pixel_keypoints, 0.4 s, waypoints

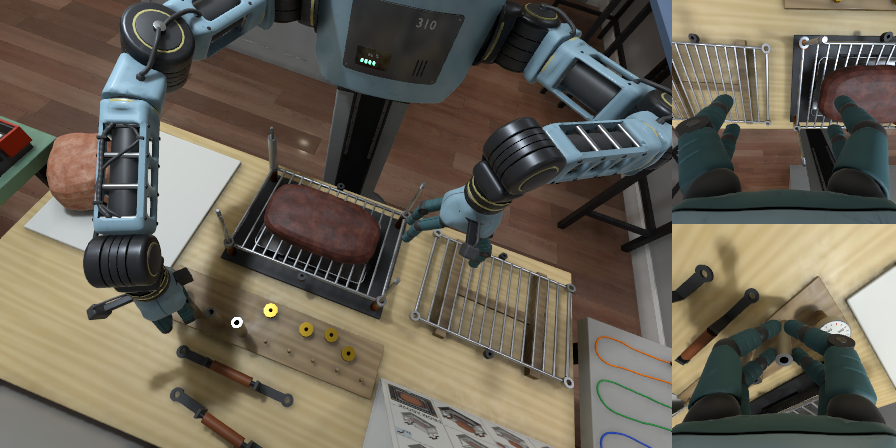R -294 153 611, -13 48 87, -50 -78 36, 2, tips 19 -10 129, 19 8 129, -19 15 131, -19 -16 131. L 186 28 579, -14 49 86, -93 -35 5, 105, tips 18 61 131, 19 -61 131, -19 -61 131, -19 61 131. Base. Camera 744, 13 -48 -87

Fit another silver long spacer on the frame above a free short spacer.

R314573453339615463336603459t500500500i500500500m500491497r500509497 L640467500572505500638541500i500500500m500501500r500499500 B500500500
